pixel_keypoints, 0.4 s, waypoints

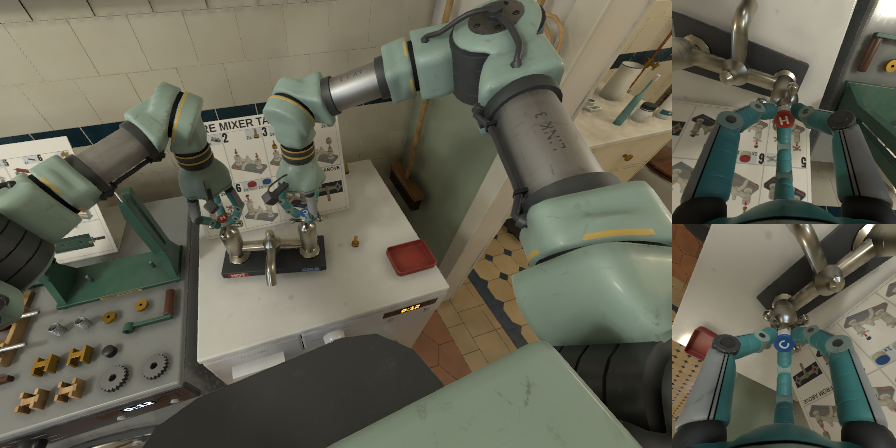R -68 -26 627, 0 66 75, -48 -66 58, 19, tips 0 -17 146, 15 9 146, -15 9 147. L -247 -13 616, 0 66 75, -57 62 -54, 18, tips 0 17 146, 15 -8 146, -15 -9 146. Base. Head -22 49. Camera 1479, 0 -66 -75

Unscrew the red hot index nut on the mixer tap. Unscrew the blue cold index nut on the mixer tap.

R464416500472490496465471503t500497500i503502500m497501500 L367425499378498496394481501t500504500i503498500m497498500 E500500
